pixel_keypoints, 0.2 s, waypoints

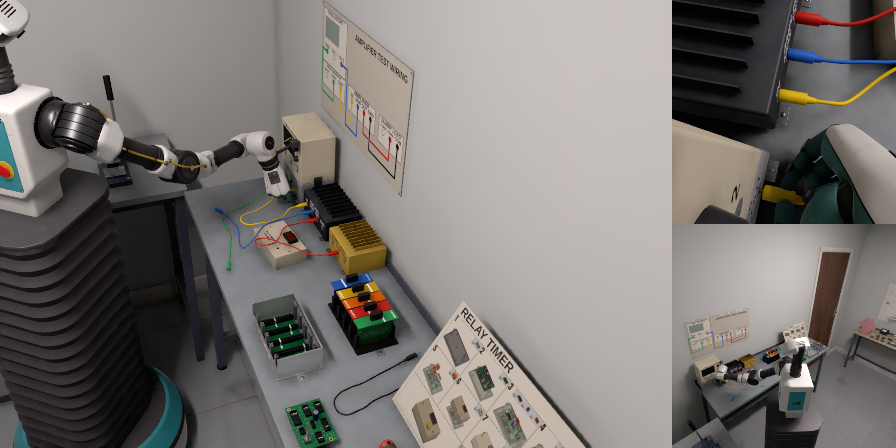R -151 -107 2170, 27 27 93, 17 93 -32, 0, tips 16 36 106, 18 57 108, 7 44 63, -11 43 56, -22 42 51. Base. Camera 1207, 3 -81 -58

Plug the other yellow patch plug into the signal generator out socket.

R444433501456446501457454501t504516490i504484490m500500500r500500500l500500500 B500500500
